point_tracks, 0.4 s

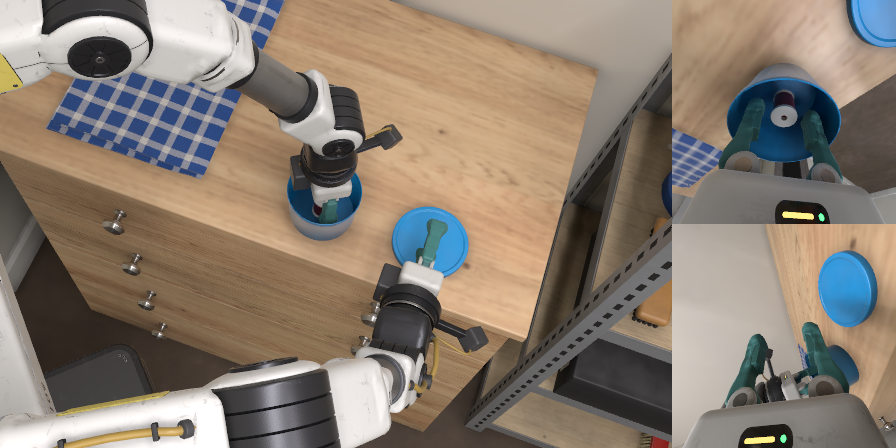R 114 26 1052, 29 -69 66, -17 65 75, 40. L -15 -37 1138, -7 40 91, 20 90 -38, 42. Camera 1078, 7 -40 -91
0: (405.6, 320.0, 0.972)
1: (435.4, 228.7, 1.029)
2: (423.0, 259.8, 1.074)
10: (328.6, 151.6, 1.029)
11: (327.8, 216.1, 1.127)
12: (318.8, 174.0, 1.150)

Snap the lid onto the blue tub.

0: (414.3, 295.0, 1.026)
1: (442.3, 209.7, 1.083)
2: (430.2, 240.1, 1.128)
10: (331.8, 112.7, 0.965)
11: (331.9, 169.4, 1.072)
12: (328.4, 153.7, 1.080)
